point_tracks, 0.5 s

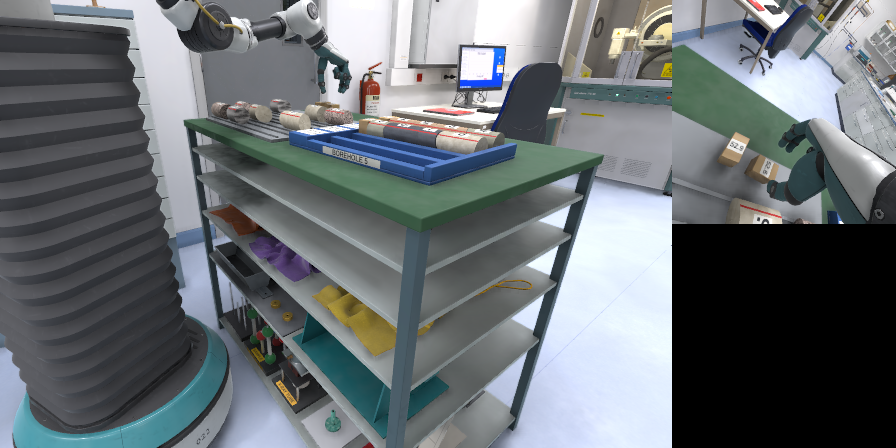R -10 -432 1147, -1 91 41, 85 -21 48, 51, tips 15 14 125, 24 80 125, 7 80 126, -10 40 66, -21 39 59. Base. Camera 1060, 1 -91 -41
0: (331.9, 45.9, 1.098)
1: (322.1, 88.1, 1.130)
2: (341.2, 87.5, 1.164)
3: (0.015, 0.014, 0.125)
4: (0.024, 0.080, 0.125)
5: (0.007, 0.080, 0.126)
6: (-0.010, 0.040, 0.066)
7: (-0.021, 0.039, 0.059)
base: (0.000, 0.000, 0.000)

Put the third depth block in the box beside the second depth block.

0: (331.1, 57.4, 1.112)
1: (323.2, 98.7, 1.147)
2: (338.7, 97.9, 1.175)
3: (0.015, 0.020, 0.125)
4: (0.024, 0.073, 0.125)
5: (0.007, 0.073, 0.125)
7: (-0.021, 0.039, 0.060)
